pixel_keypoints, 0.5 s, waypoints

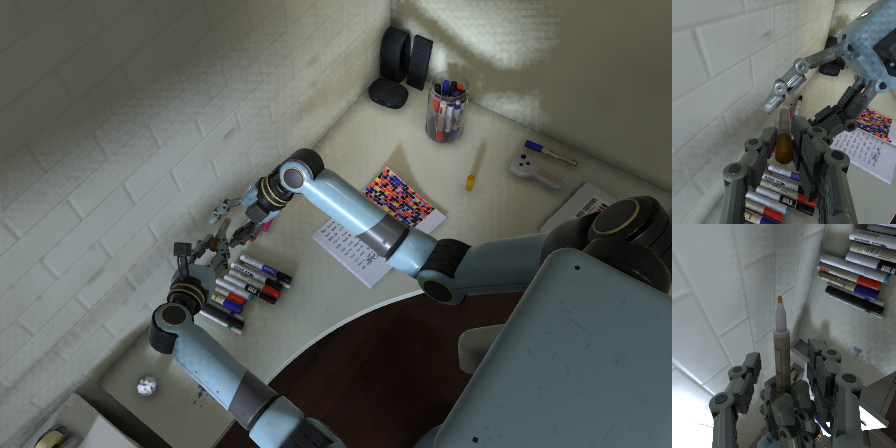R -223 10 1242, -70 46 55, 69 63 35, 46. L -235 33 1214, 19 -62 76, 98 12 -14, 14. Camera 1314, -6 -53 -85

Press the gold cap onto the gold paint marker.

R445451496395478499419509499 L358586500386524501375523499
